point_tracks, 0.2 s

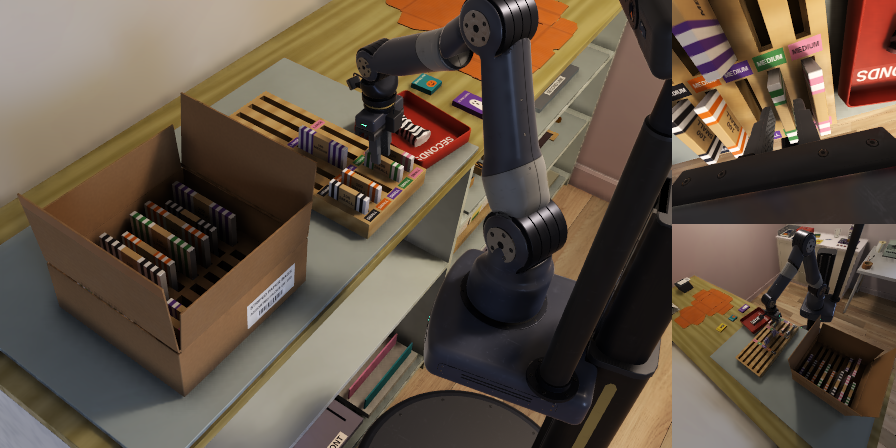R 94 -149 1624, 6 74 67, 59 -56 58, 25. Base. Camera 1121, 6 -71 -70
0: (378.5, 104.8, 1.544)
1: (373.5, 158.2, 1.611)
2: (385.4, 147.3, 1.637)
base: (0.000, 0.000, 0.000)

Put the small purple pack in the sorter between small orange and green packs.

0: (375.0, 90.8, 1.504)
1: (370.0, 146.2, 1.571)
2: (382.2, 135.2, 1.597)
